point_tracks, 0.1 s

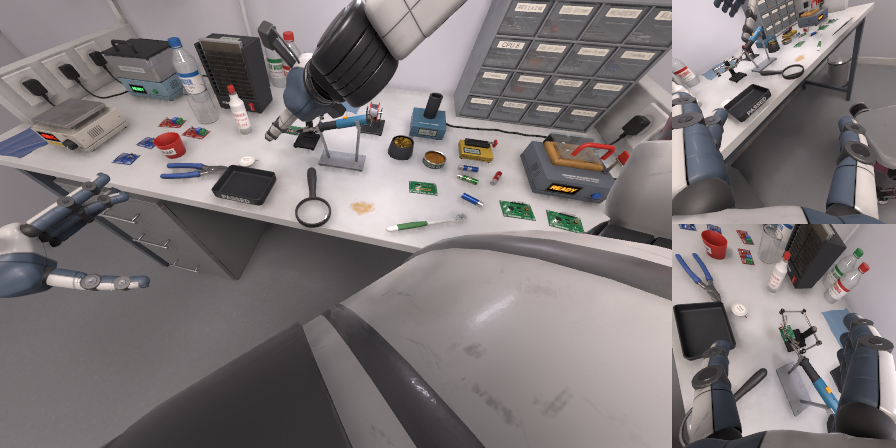R -88 -238 442, -47 -25 85, 52 -85 3, 126, tips 0 -75 145, 23 74 147, 0 74 147, -23 74 147. L -336 23 358, 81 -24 53, 40 90 -20, 126, tips 0 76 145, 23 -98 133, 0 -74 147, -23 -98 133. Camera 421, 0 -57 -82
0: (313.7, 86.1, 0.340)
1: (270.5, 133.4, 0.439)
2: (309.5, 71.5, 0.444)
3: (0.000, -0.075, 0.145)
4: (0.023, 0.074, 0.147)
5: (0.000, 0.074, 0.147)
6: (-0.023, 0.074, 0.147)
10: (5.5, 262.8, 0.295)
11: (134.9, 280.7, 0.343)
12: (115.5, 197.5, 0.372)
13: (0.000, 0.076, 0.145)
14: (0.023, -0.098, 0.133)
15: (0.000, -0.074, 0.147)
16: (-0.023, -0.098, 0.133)

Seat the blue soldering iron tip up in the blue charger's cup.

0: (309.4, 80.8, 0.336)
1: (274.8, 130.8, 0.443)
2: (308.4, 70.4, 0.441)
3: (0.000, -0.064, 0.145)
4: (0.023, 0.063, 0.147)
5: (0.000, 0.063, 0.147)
6: (-0.023, 0.063, 0.147)
10: (5.6, 262.8, 0.295)
11: (134.1, 277.3, 0.345)
12: (116.2, 200.5, 0.371)
13: (0.000, 0.064, 0.145)
14: (0.023, -0.103, 0.129)
15: (0.000, -0.062, 0.147)
16: (-0.023, -0.103, 0.129)
